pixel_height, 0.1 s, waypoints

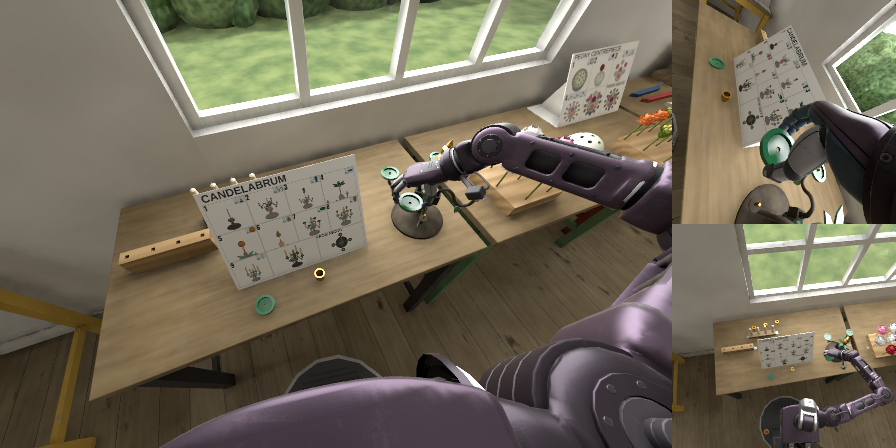R 174 430 364, 0 100 0, -93 0 37, 49, tips 13 8 105, 20 69 105, 5 70 105, -9 36 47, -18 35 42. Base. Camera 696, 0 82 57, 100 0 0

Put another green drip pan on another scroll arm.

R424197262500464500485t501516499i500493500m499492499r500500500l500500500 B500500500
